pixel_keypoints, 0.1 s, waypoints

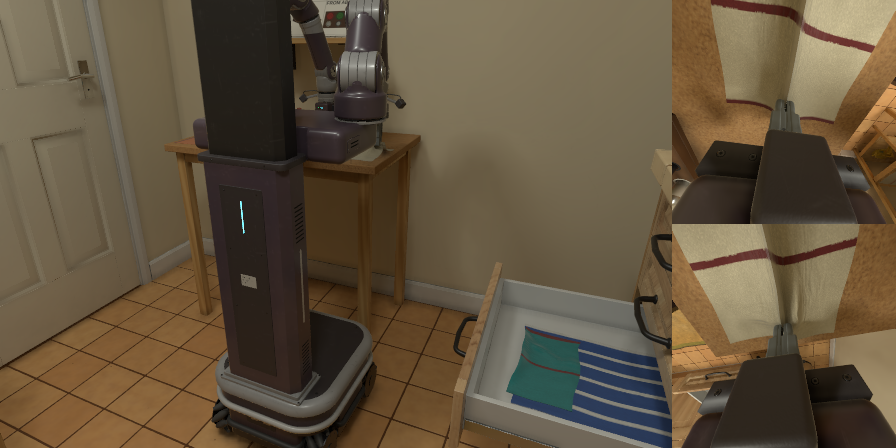R 138 -279 1561, 2 92 39, 44 -36 83, 2. L -28 -310 1638, 2 92 39, -45 35 -82, 2. Base. Camera 1167, -2 -92 -38

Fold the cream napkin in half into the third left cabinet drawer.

R540317498539372500541371495 L490312498491365501492364495 B500500500
